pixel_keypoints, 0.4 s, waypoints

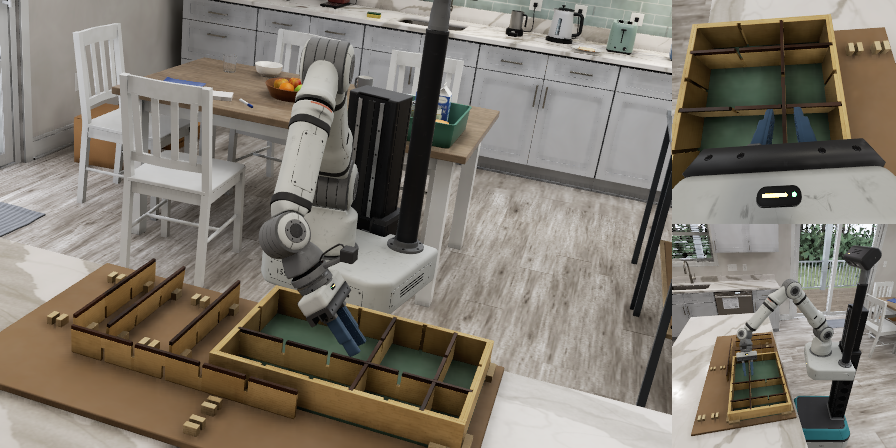R 33 206 1445, 53 83 13, -29 33 -90, 28. Base. Camera 835, 11 -92 -38

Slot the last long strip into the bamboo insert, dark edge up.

R464580480503648496503670491 B500500500
